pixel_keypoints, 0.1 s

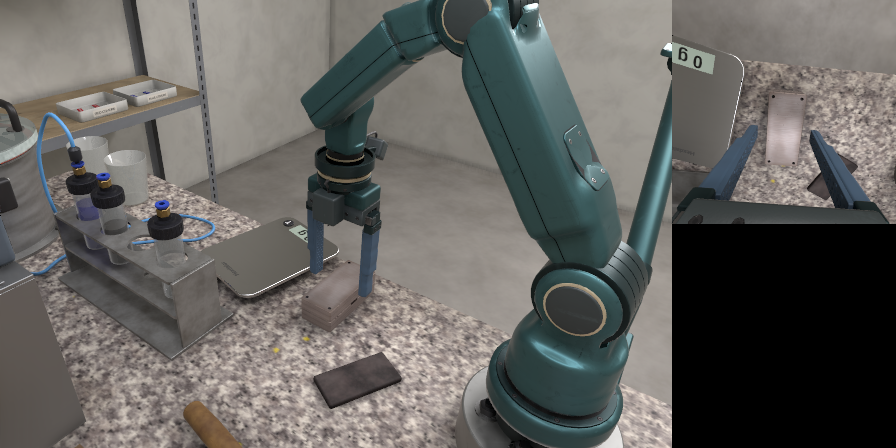R 6 67 658, -3 85 52, 81 33 -49, 68. Camera 449, 3 -85 -52

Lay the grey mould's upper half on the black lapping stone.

R506470512
